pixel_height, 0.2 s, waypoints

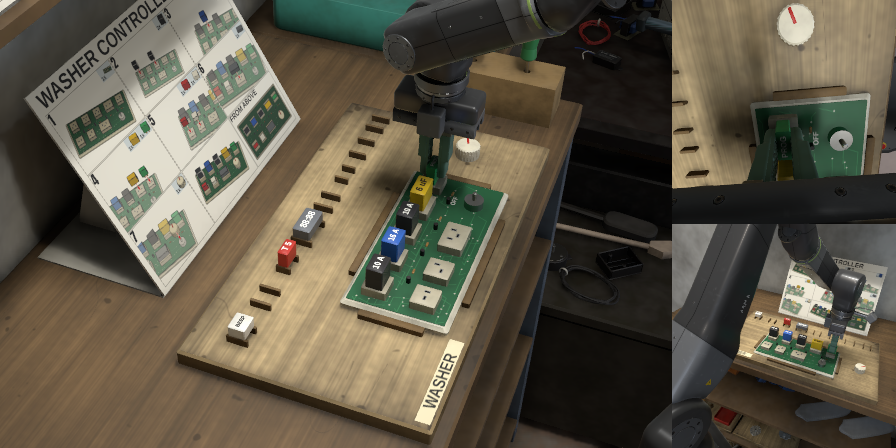R 136 843 1092, 0 100 0, 93 0 -38, 13. Base. Camera 918, 0 66 75, 100 0 0

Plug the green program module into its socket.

R433164074500500500514 B500500500
